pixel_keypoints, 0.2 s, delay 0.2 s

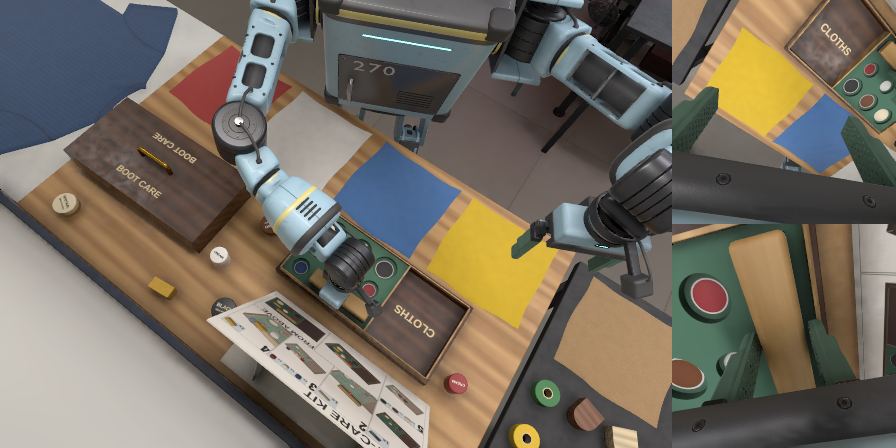R 11 158 943, -7 42 90, -60 71 -37, 43. L 340 51 646, -6 41 91, -98 -18 2, 110. Base. Camera 969, 6 -42 -91

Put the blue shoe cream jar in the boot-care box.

R508576487513583490494619487 L768500501 B500500500
